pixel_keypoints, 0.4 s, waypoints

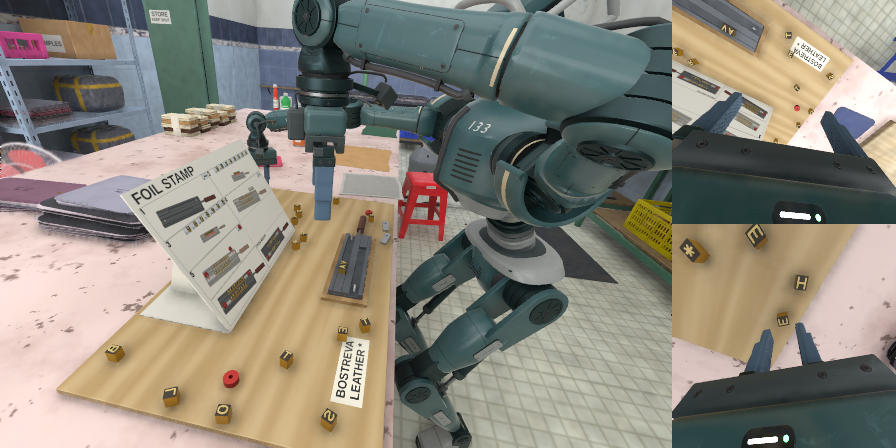R -263 -139 1054, -5 88 47, -88 19 -45, 32. L -22 -46 438, -6 87 48, 9 48 -87, 110. Base. Camera 480, 6 -87 -48

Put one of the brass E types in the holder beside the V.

R423407524432454522418457523
